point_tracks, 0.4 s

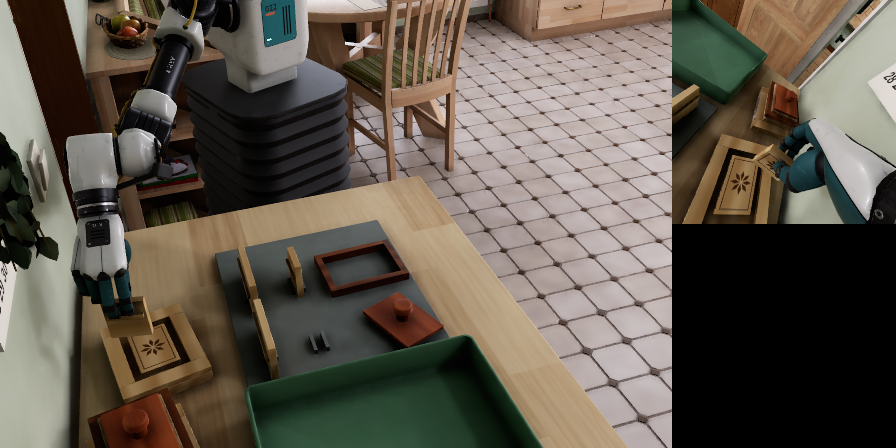R -320 119 1088, 6 84 54, 16 53 -83, 7, tips 17 40 122, 22 63 124, 4 62 122, -10 40 66, -21 39 59. Base. Camera 1679, -5 -83 -56
0: (105.3, 236.3, 1.022)
1: (125.0, 296.0, 1.099)
2: (123.4, 307.3, 1.076)
3: (0.017, 0.040, 0.122)
4: (0.022, 0.063, 0.124)
5: (0.004, 0.062, 0.122)
6: (-0.010, 0.040, 0.066)
7: (-0.021, 0.039, 0.059)
base: (0.000, 0.000, 0.000)

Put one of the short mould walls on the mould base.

0: (131.2, 259.5, 1.026)
1: (146.0, 320.9, 1.097)
2: (149.8, 328.0, 1.082)
3: (0.017, 0.050, 0.118)
4: (0.022, 0.058, 0.122)
5: (0.004, 0.059, 0.121)
7: (-0.021, 0.039, 0.060)
